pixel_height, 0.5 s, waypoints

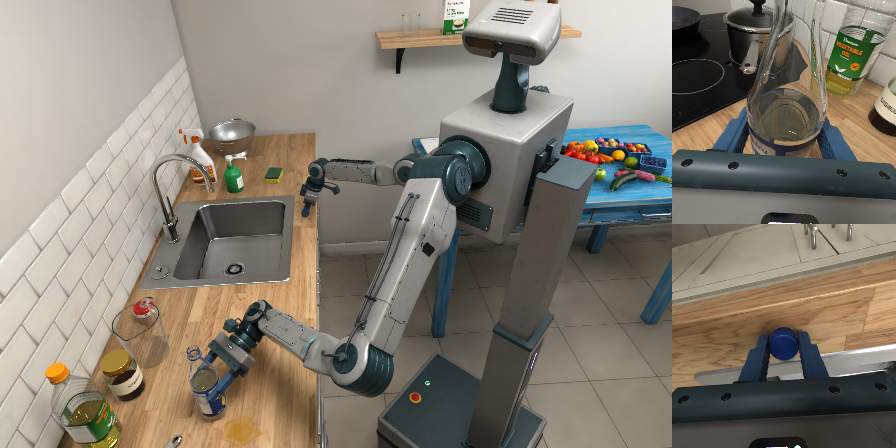R -169 989 1437, -34 94 3, -9 0 -100, 30. L -356 900 595, -63 35 -69, -74 0 67, 65. Camera 1008, -3 59 80, 100 5 0

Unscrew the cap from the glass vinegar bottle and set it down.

R305210019500500500470 L203388100500500500490
